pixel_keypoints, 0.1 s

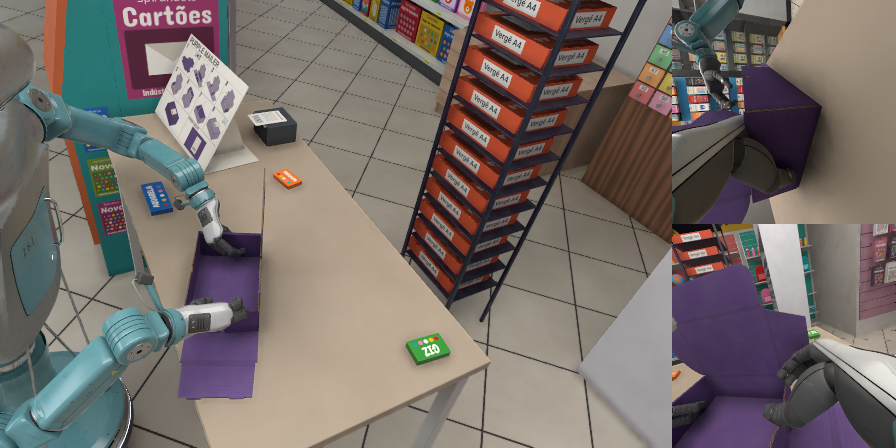R -230 158 986, -1 -9 100, 100 9 2, 38, tips 15 20 124, 21 73 125, 4 73 125. L -247 63 1233, 60 55 58, -12 -65 75, 4, tips 11 -37 124, 21 -56 124, 5 -56 125. Base. Camera 897, 13 -76 -64

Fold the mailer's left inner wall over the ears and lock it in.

R377644474372629474399631479t500500500i500500500m499500501 L367497508403534502403541506t506484495i499506497m500505498 B500500500
